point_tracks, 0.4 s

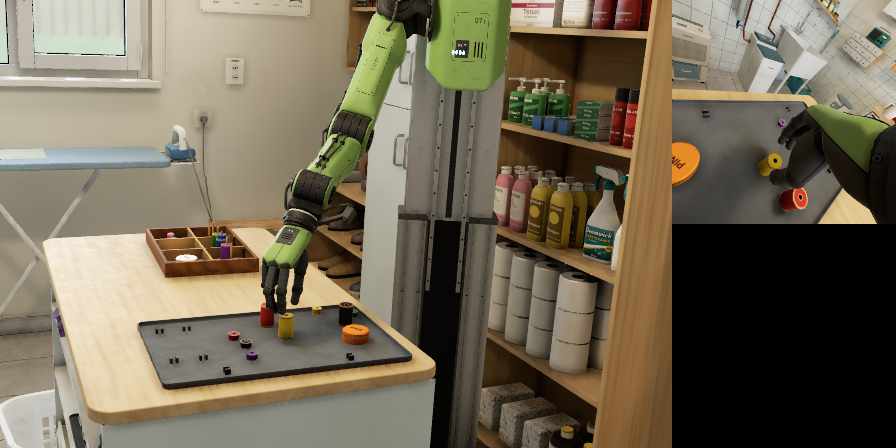R -90 144 1512, -6 97 22, -46 17 -87, 41, tips 15 19 124, 24 75 126, 7 75 126, -10 40 66. Base. Camera 574, 5 -97 -24
0: (289.1, 237.8, 1.485)
1: (294.3, 297.0, 1.538)
2: (277.1, 305.3, 1.485)
3: (0.015, 0.019, 0.124)
4: (0.024, 0.075, 0.126)
5: (0.007, 0.075, 0.126)
6: (-0.010, 0.040, 0.066)
base: (0.000, 0.000, 0.000)

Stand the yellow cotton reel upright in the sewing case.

0: (287.6, 246.1, 1.488)
1: (292.8, 304.8, 1.542)
2: (275.7, 313.5, 1.488)
3: (0.015, 0.018, 0.124)
6: (-0.010, 0.040, 0.065)
